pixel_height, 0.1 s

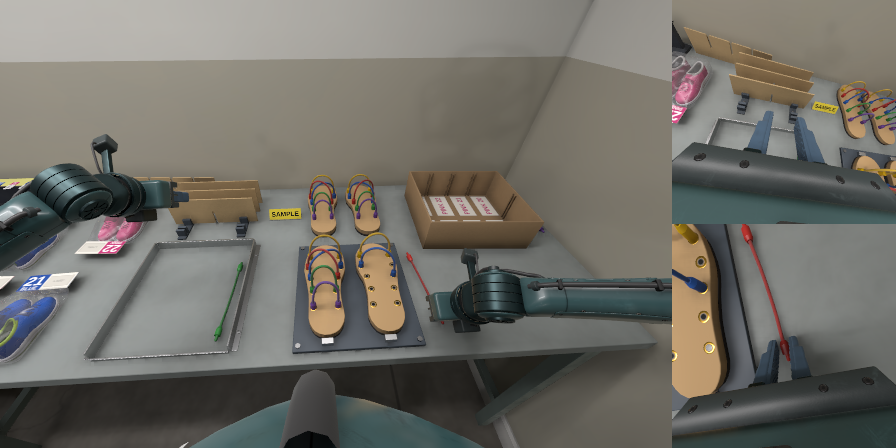R 228 515 301, -2 91 42, 100 -1 6, 15. L -344 323 455, 2 60 80, 100 -5 2, 31. Base. Camera 539, 0 66 75, 100 0 0

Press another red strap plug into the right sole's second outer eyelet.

R440310024500500500511 L173197216 B500500500
